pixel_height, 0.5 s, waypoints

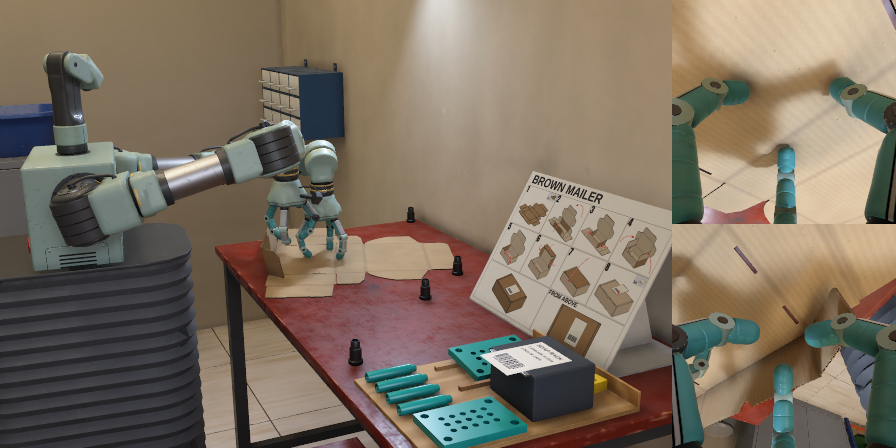R -123 517 1762, 1 100 3, -93 2 -38, 41, tips 0 -30 134, 23 13 132, -25 14 134. L -46 588 1898, 1 100 0, 24 -1 97, 77, tips 0 50 147, 37 -18 145, -43 -22 145. Base. Camera 604, -1 26 96, 100 3 0

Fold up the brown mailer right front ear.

R318243088513605506502t500501499i501501500m499502498 L323257000499500501502t500497500i503495502m502498501 B500500500
